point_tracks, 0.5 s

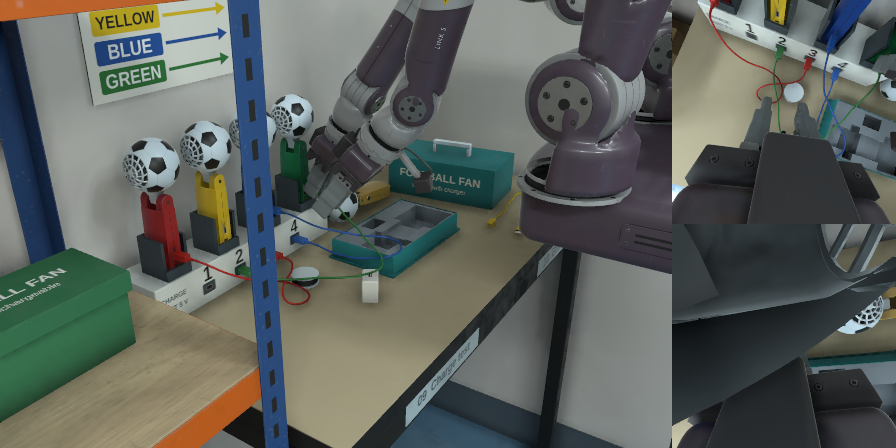R -41 -70 1230, -40 70 60, 56 -33 76, 11. L -11 -33 1009, -54 62 57, 43 -37 82, 32. Base. Camera 553, -2 -91 -41
0: (338.8, 138.1, 1.158)
1: (309.0, 189.0, 1.218)
2: (318.4, 184.4, 1.241)
10: (372.1, 149.9, 0.941)
11: (335.1, 196.3, 1.030)
12: (320.5, 207.8, 0.988)
base: (0.000, 0.000, 0.000)

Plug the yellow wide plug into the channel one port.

0: (337.8, 138.3, 1.157)
1: (303.8, 189.8, 1.211)
2: (319.9, 182.0, 1.250)
10: (372.1, 149.8, 0.941)
11: (335.1, 196.3, 1.030)
12: (320.6, 207.8, 0.988)
